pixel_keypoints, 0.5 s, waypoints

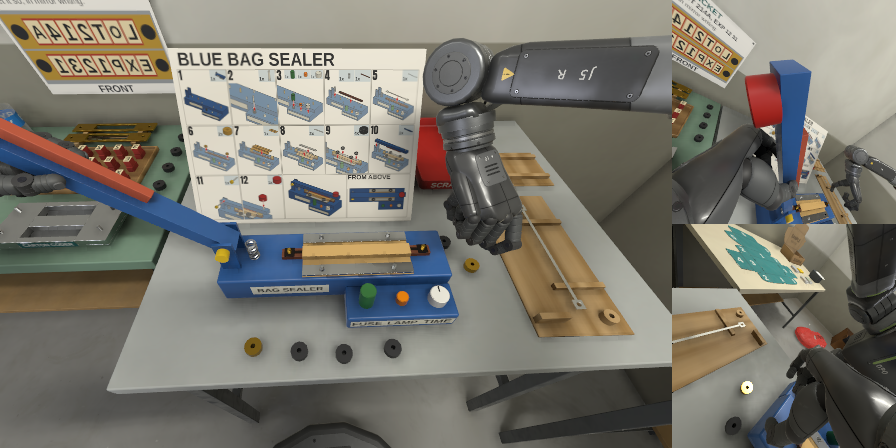R 203 15 438, -1 64 77, 42 70 -58, 38, tips 16 7 121, 16 77 109, 6 43 75, -10 40 66, -22 39 59. L -295 -62 312, 98 9 17, 4 77 -64, 16, tips 15 -25 124, 15 -66 126, 6 -45 62, -10 -43 55, -22 -41 51. Base. Head -4 40. Camera 447, 1 -64 -77

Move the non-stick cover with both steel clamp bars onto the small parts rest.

R615423492584503478595528510t502521485i501488499m500500499r500500500l501500500 L115391499221423514232404484t503485496i502516496m500500500r500500500l500500500 B500500500
